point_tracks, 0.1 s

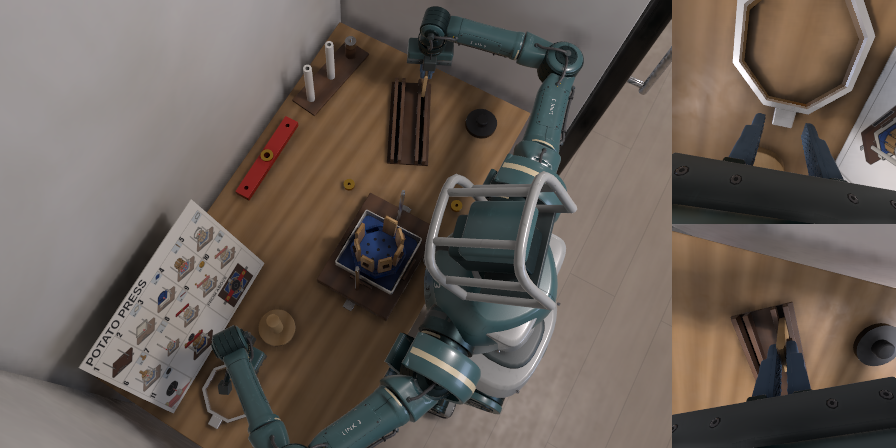R 237 -396 1724, 3 34 94, 100 7 -6, 8. L -212 320 1554, 4 35 94, -89 -42 19, 44. Base. Camera 1607, -3 -34 -94
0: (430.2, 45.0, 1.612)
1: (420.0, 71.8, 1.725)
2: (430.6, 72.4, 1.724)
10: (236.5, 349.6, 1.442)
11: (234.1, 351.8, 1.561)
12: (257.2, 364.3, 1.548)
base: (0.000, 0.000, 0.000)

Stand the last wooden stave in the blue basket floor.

0: (428.9, 42.7, 1.588)
1: (418.9, 70.3, 1.702)
2: (429.0, 70.5, 1.700)
10: (236.6, 349.7, 1.442)
11: (234.1, 351.9, 1.561)
12: (257.2, 364.3, 1.548)
